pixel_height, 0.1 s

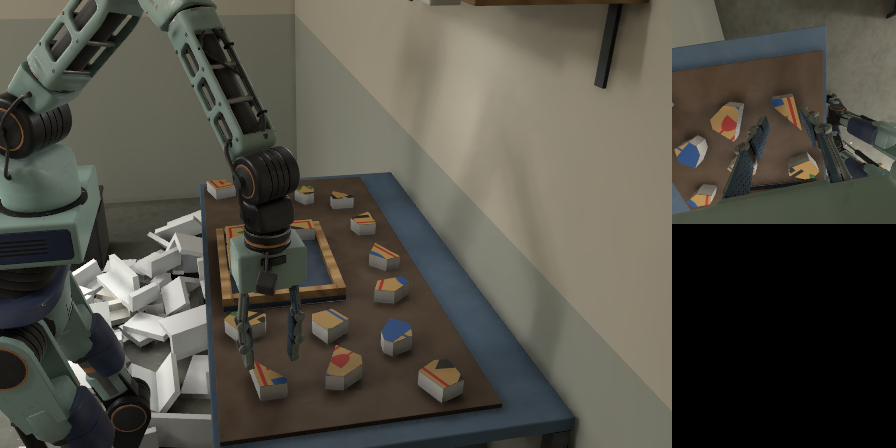R -89 601 798, -1 100 1, -94 0 -33, 55. Base. Camera 683, 1 44 90, 100 -1 0

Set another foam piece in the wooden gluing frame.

R272358075500499499500 B500500500
